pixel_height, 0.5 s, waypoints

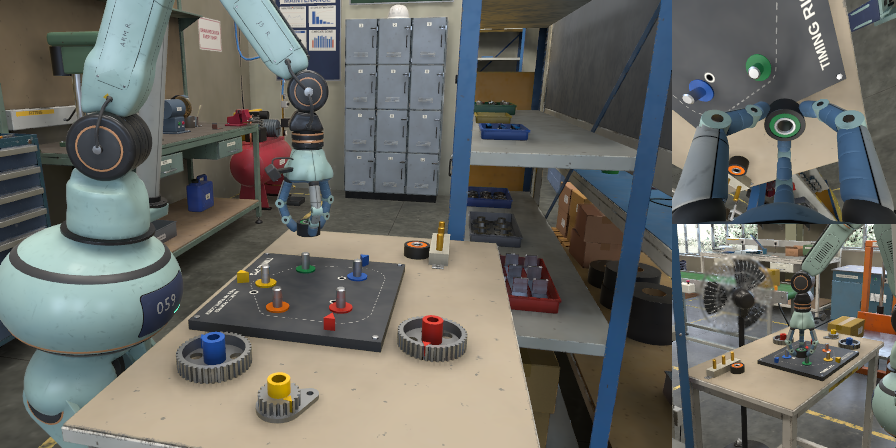R -52 273 962, 0 100 1, -32 -1 95, 40, tips 0 -26 146, 24 14 147, -25 15 146. Base. Camera 359, 0 27 96, 100 0 0

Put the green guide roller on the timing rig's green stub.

R304235081499501500485t500513495i483490492m517490493 B500500500
